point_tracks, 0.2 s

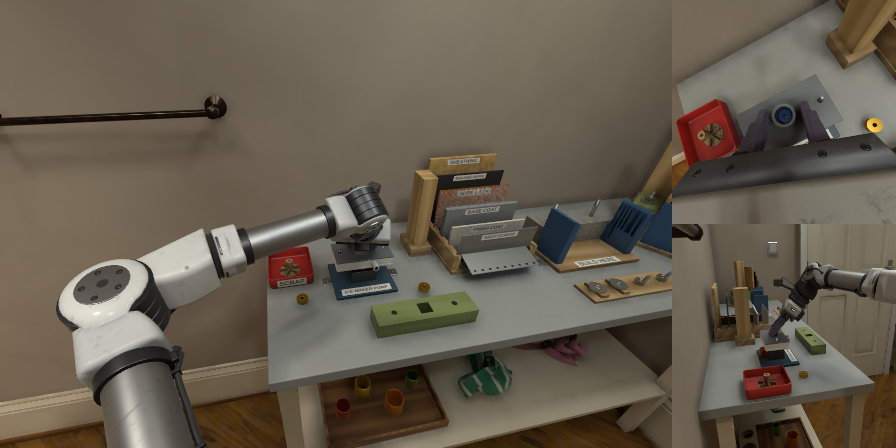R 61 46 734, 6 31 95, 100 3 -7, 44. Camera 1339, 0 -84 -54
0: (361.9, 227.4, 0.620)
1: (347.2, 242.1, 0.736)
2: (374.2, 243.1, 0.731)

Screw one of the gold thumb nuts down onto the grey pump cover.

0: (363.8, 216.3, 0.607)
1: (348.3, 234.0, 0.722)
2: (375.9, 234.8, 0.718)
